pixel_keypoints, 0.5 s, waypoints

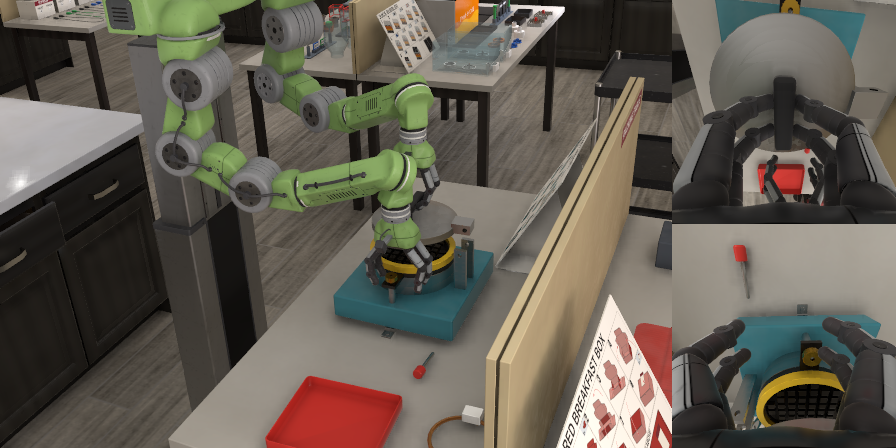R 136 117 1709, 8 88 47, -89 -14 43, 80, tips 18 -48 146, 18 48 147, -18 48 147, -18 -48 147. L 180 -54 1834, 7 88 47, 92 13 -38, 16, tips 18 16 147, 18 -16 146, -18 -16 146, -18 16 146. Base. Camera 1092, -7 -88 -48

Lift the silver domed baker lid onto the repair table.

R553478533578556532534544532t500500500i500500500m500500500r500500500 L596368547600438549592438542t500475487i500533481m500533481r500469483 B500500500
